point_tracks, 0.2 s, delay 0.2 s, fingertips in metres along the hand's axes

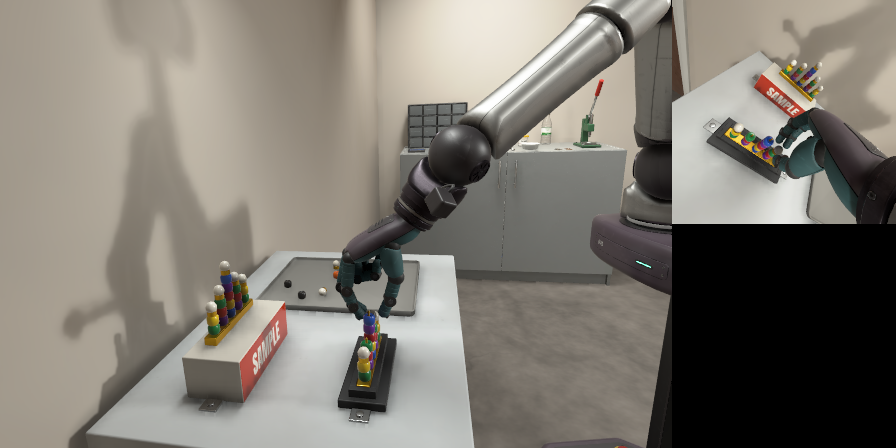R 51 117 626, 4 96 26, -99 0 17, 17, tips 15 31 125, 24 63 125, 7 63 125, -10 41 62, -21 38 57. Base. Camera 365, -5 -96 -26
0: (369.2, 223.9, 0.595)
1: (384.4, 307.2, 0.623)
2: (358.2, 306.4, 0.629)
3 thumb: (0.015, 0.031, 0.125)
4 index: (0.024, 0.063, 0.125)
5 middle: (0.007, 0.063, 0.125)
6 ring: (-0.010, 0.041, 0.062)
7 little: (-0.021, 0.038, 0.057)
base: (0.000, 0.000, 0.000)

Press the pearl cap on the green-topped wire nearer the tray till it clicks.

0: (368.4, 216.7, 0.591)
1: (383.9, 300.8, 0.619)
2: (357.3, 300.0, 0.626)
4 index: (0.023, 0.063, 0.126)
6 ring: (-0.010, 0.041, 0.066)
7 little: (-0.021, 0.039, 0.059)
